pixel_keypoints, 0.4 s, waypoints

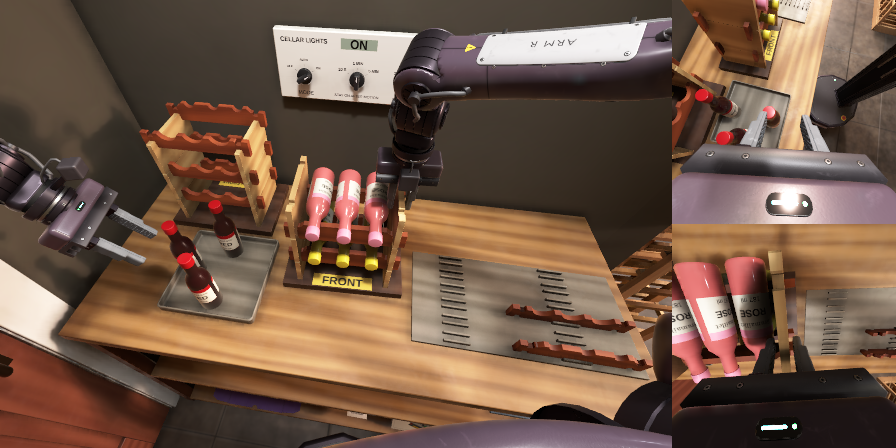R 130 -45 636, 0 61 79, 99 8 -7, 24. L -337 37 541, 59 51 63, 2 77 -64, 48. Base. Head -12 50. Camera 725, 0 -64 -77

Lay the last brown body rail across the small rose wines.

R580374449555448457578450456 L229475499 B500500500 E501500
